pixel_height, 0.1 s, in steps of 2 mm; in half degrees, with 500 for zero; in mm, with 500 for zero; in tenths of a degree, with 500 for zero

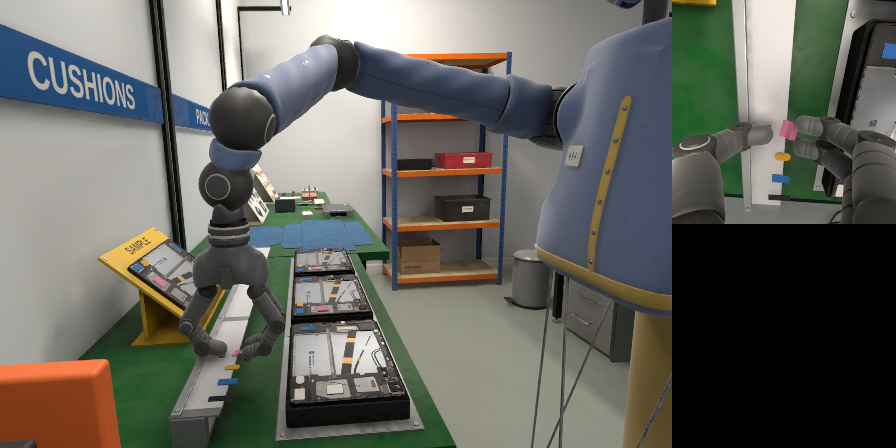R -165 315 615, -2 100 0, 100 2 8, 24, tips 0 -24 159, 15 23 160, -15 22 160. Base. Camera 1163, -1 18 98, 100 3 0

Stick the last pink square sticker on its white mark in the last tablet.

R234353423500500500499t500500500i500500500m500500500 B500500500
